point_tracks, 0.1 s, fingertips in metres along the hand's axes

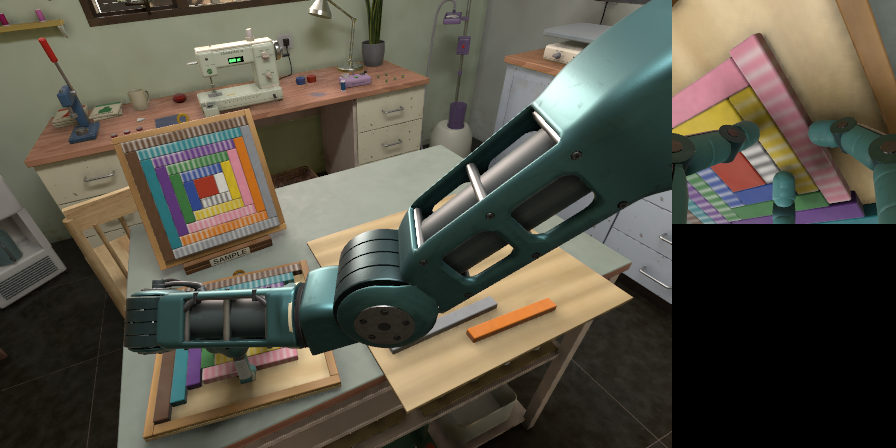R -151 219 625, 1 64 77, -71 55 -44, 43, tips 0 -30 152, 26 15 152, -26 15 152. Base. Camera 583, -7 -80 -60
0: (231.0, 319.9, 0.533)
1: (261.8, 337.5, 0.639)
2: (231.7, 363.3, 0.611)
3 thumb: (0.000, -0.030, 0.152)
4 index: (0.026, 0.015, 0.152)
5 middle: (-0.026, 0.015, 0.152)
base: (0.000, 0.000, 0.000)

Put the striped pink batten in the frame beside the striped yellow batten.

0: (230.3, 318.2, 0.531)
1: (261.1, 336.3, 0.637)
2: (231.3, 361.8, 0.609)
3 thumb: (0.000, -0.029, 0.152)
5 middle: (-0.025, 0.015, 0.152)
